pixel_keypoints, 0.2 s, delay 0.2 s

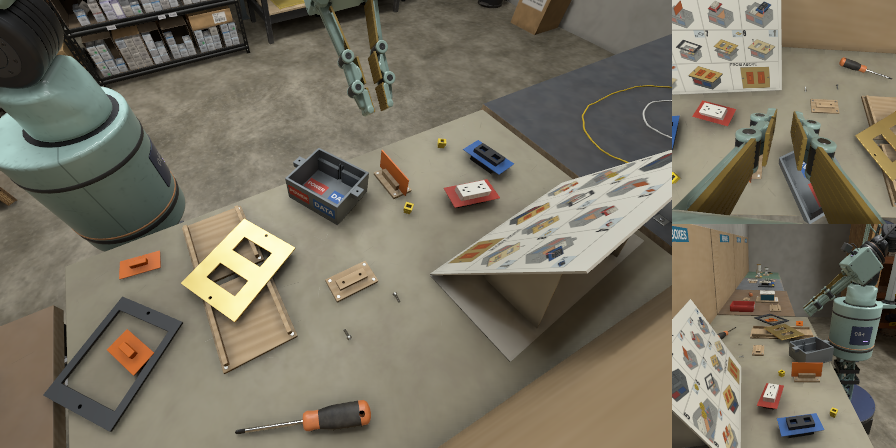R 67 -218 551, 31 93 21, -92 35 -18, 23. Base. Camera 570, -1 -57 -82

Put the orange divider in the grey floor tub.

R530252642556341638538350634 B500500500
